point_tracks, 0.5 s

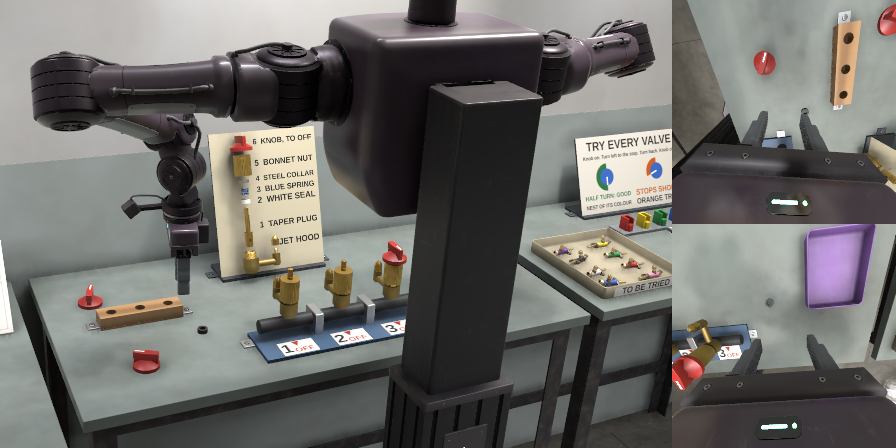R 251 10 1885, -7 92 40, 90 -12 42, 64. L -272 100 1628, -6 92 39, -23 -40 89, 46. Base. Camera 896, 6 -92 -40
0: (464.9, 172.8, 1.837)
1: (440.2, 230.2, 1.867)
2: (475.0, 225.3, 1.902)
10: (181.0, 217.1, 1.581)
11: (179.8, 271.2, 1.658)
12: (182.8, 288.1, 1.599)
base: (0.000, 0.000, 0.000)

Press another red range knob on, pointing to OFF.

0: (464.7, 172.8, 1.837)
1: (440.0, 230.2, 1.867)
2: (474.9, 225.2, 1.902)
10: (148.1, 261.2, 1.553)
11: (143.4, 314.7, 1.627)
12: (155.8, 332.4, 1.573)
